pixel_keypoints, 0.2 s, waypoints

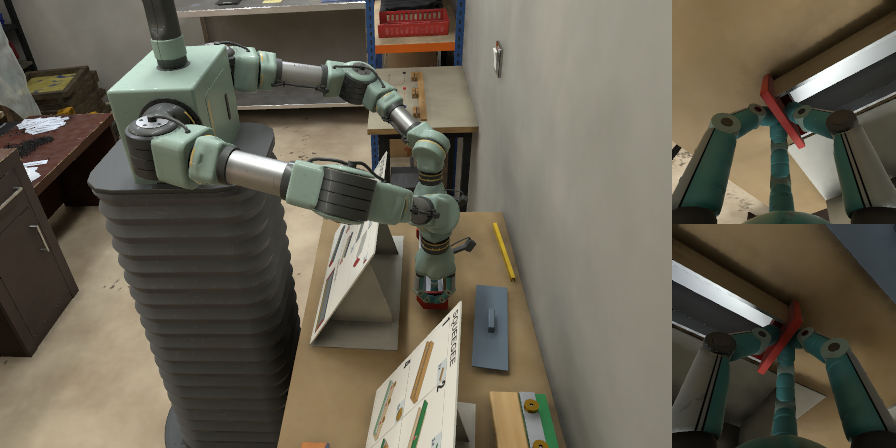R 226 166 1267, 10 79 60, -10 61 -78, 3, tips 0 -12 145, 4 6 146, -6 6 143. L 251 22 1474, 7 87 48, -10 49 -87, 4, tips 0 9 146, 5 -9 144, -5 -9 143. Base. Camera 909, -7 -82 -56

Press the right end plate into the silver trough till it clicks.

R597542508597591513597609503t500521487i474481475m522485481 L593453493593520488592509497t500477485i478519479m521518481 B500500500
